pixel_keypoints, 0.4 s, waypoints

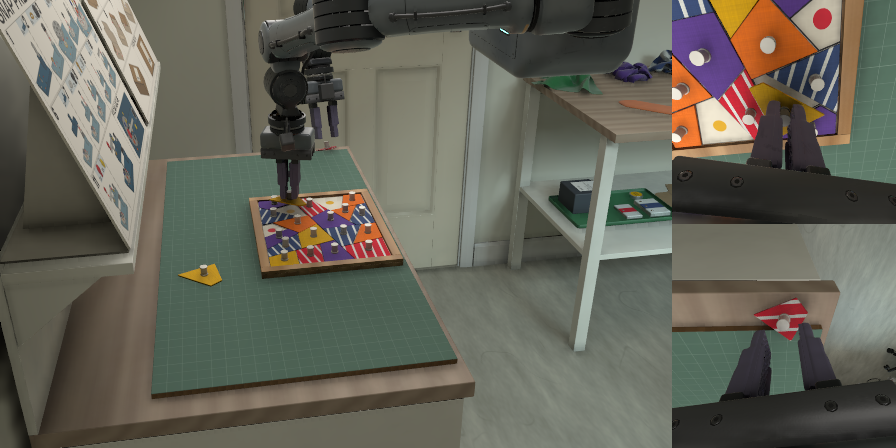R -23 -215 1790, 12 98 17, 93 -17 33, 30. L -89 -64 1454, 1 90 44, -99 -5 12, 10. Base. Camera 1499, -1 -90 -44

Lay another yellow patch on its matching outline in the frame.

R480290502481368501498362505 L451363501448450500458451501
